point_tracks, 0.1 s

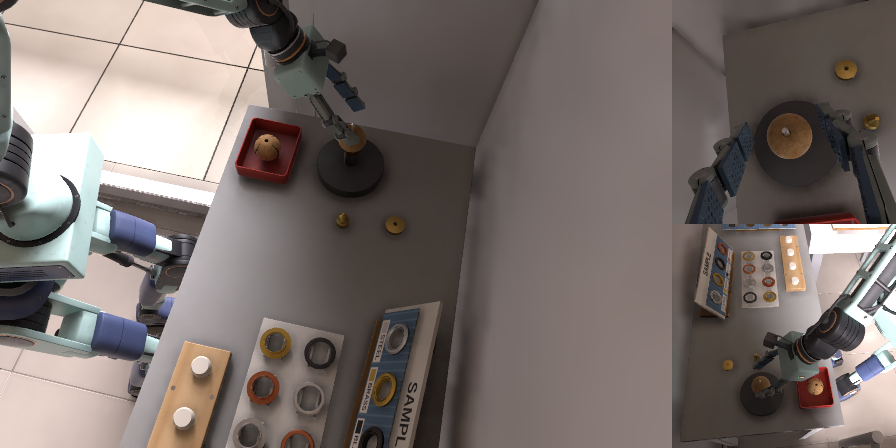R 28 -191 984, 53 47 70, -15 87 -46, 68. Camera 952, 2 -46 -89
0: (313.2, 74.4, 0.900)
1: (353.7, 99.3, 1.004)
2: (346.9, 137.2, 0.964)

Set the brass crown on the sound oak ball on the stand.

0: (318.1, 68.4, 0.868)
1: (358.6, 97.0, 0.970)
2: (353.6, 130.3, 0.935)
